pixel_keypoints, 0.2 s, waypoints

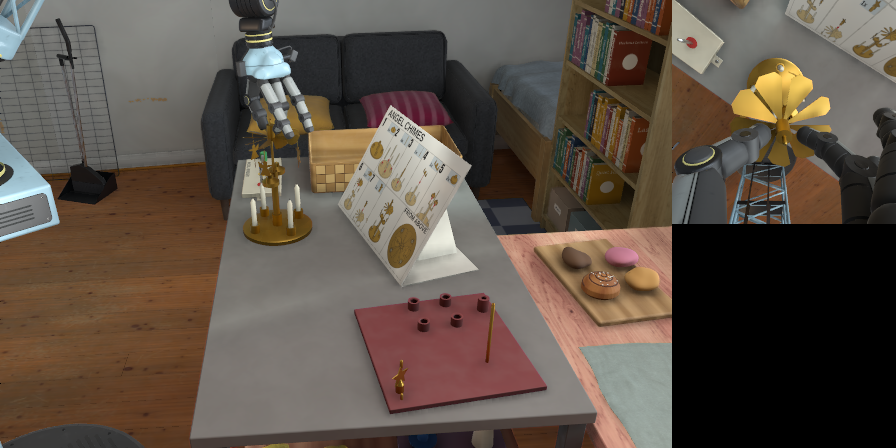R -154 -236 1524, 8 90 42, 67 26 -70, 29, tips 0 -27 176, 30 105 171, 0 25 178, -30 111 169. Camera 798, -2 -88 -48

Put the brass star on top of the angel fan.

R428256484427331487442337483t500495500i500517488m500504500r500506495
